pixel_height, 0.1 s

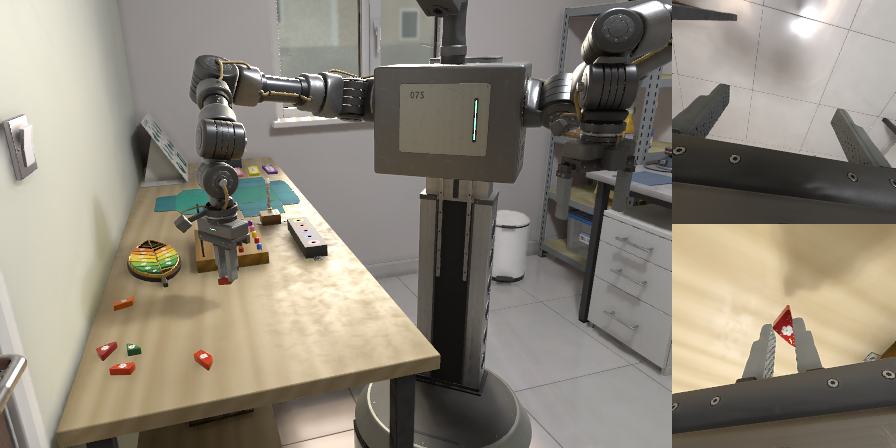R -245 444 980, 1 100 0, -79 1 61, 20. L 444 277 848, 0 100 0, 96 0 28, 110. Base. Camera 515, -1 33 94, 100 3 0

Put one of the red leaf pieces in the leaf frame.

R207265070500480501481 L590207237 B500500500
